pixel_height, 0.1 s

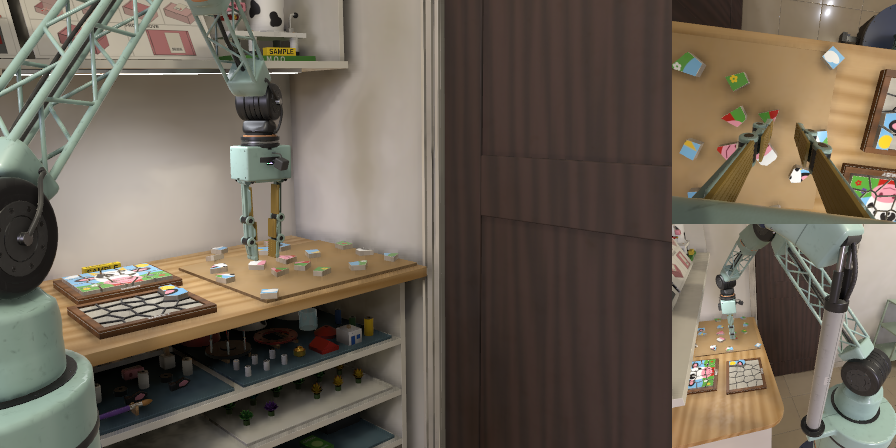R -182 349 1586, -2 100 -2, -79 -3 -61, 44. Base. Camera 425, -1 18 98, 100 3 0

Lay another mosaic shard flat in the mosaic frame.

R287243075503499498501
